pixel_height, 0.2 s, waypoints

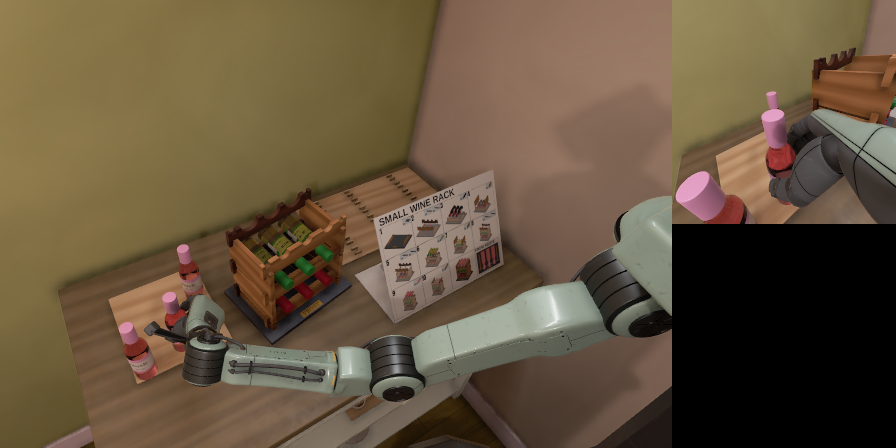R -307 882 561, -63 74 22, 32 0 95, 39, tips 19 28 149, 31 86 150, 7 87 150, -14 51 68. Base. Camera 1012, 4 70 72, 100 -6 0

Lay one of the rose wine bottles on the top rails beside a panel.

R178315154508486491485t503534489i498483496m500482494r500500500 B500500500
